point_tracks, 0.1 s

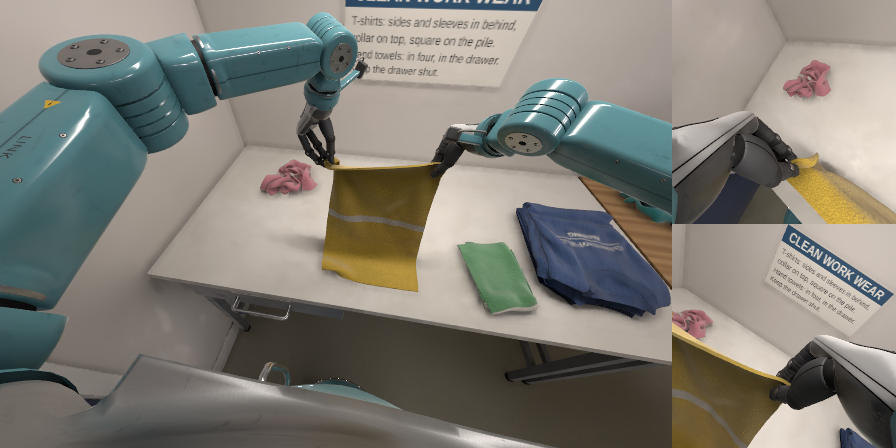R 224 -124 502, -19 50 84, 18 -83 53, 0, tips 15 37 125, 21 47 125, 4 48 126. L -24 -154 535, 33 73 60, 82 10 -57, 0, tips 16 -35 124, 22 -49 125, 5 -48 126. Base. Head 10 50. Camera 1448, 0 -64 -77
0: (472.7, 120.2, 0.400)
1: (435.1, 171.0, 0.496)
2: (434.6, 164.7, 0.507)
3: (0.015, 0.037, 0.125)
4: (0.021, 0.047, 0.125)
5: (0.004, 0.048, 0.126)
10: (304.4, 106.0, 0.464)
11: (328.3, 158.1, 0.530)
12: (321.7, 158.6, 0.541)
13: (0.016, -0.035, 0.124)
14: (0.022, -0.049, 0.125)
15: (0.005, -0.048, 0.126)
base: (0.000, 0.000, 0.000)
head: (0.176, 0.873)

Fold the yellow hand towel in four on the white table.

0: (474.6, 116.2, 0.395)
1: (436.2, 168.3, 0.491)
2: (435.7, 162.1, 0.502)
3: (0.020, 0.075, 0.105)
4: (0.017, 0.024, 0.112)
5: (0.005, 0.034, 0.118)
10: (304.0, 102.6, 0.458)
11: (328.2, 155.8, 0.524)
12: (321.5, 156.4, 0.535)
13: (0.020, -0.073, 0.106)
14: (0.018, -0.023, 0.111)
15: (0.005, -0.034, 0.118)
